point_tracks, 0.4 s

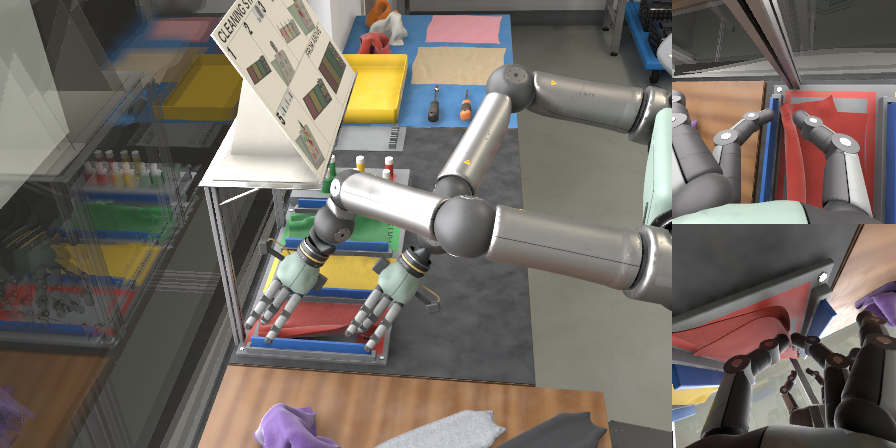R 57 199 1532, -59 77 26, -15 22 -96, 0, tips 0 -3 143, 23 85 142, 0 14 147, -23 88 141. L -133 177 1520, -56 76 33, 14 -31 94, 20, tips 0 20 145, 23 -102 129, 0 -18 147, -23 -103 129. Base. Camera 1097, -7 -81 -58
0: (400.3, 277.7, 1.500)
1: (364.2, 320.9, 1.542)
2: (363.1, 324.4, 1.522)
3: (0.000, -0.003, 0.143)
4: (0.023, 0.085, 0.142)
5: (0.000, 0.014, 0.147)
6: (-0.023, 0.088, 0.141)
10: (300.6, 267.3, 1.481)
11: (269.9, 308.1, 1.539)
12: (265.3, 316.5, 1.501)
13: (0.000, 0.020, 0.145)
14: (0.023, -0.102, 0.129)
15: (0.000, -0.018, 0.147)
16: (-0.023, -0.103, 0.129)
base: (0.000, 0.000, 0.000)

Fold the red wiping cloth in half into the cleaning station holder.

0: (400.4, 277.7, 1.500)
1: (364.2, 321.0, 1.541)
2: (363.1, 324.4, 1.522)
3: (0.000, -0.001, 0.143)
5: (0.000, 0.006, 0.144)
6: (-0.023, 0.092, 0.137)
10: (299.8, 261.6, 1.490)
11: (267.5, 293.7, 1.563)
12: (263.2, 305.1, 1.529)
13: (0.000, 0.019, 0.145)
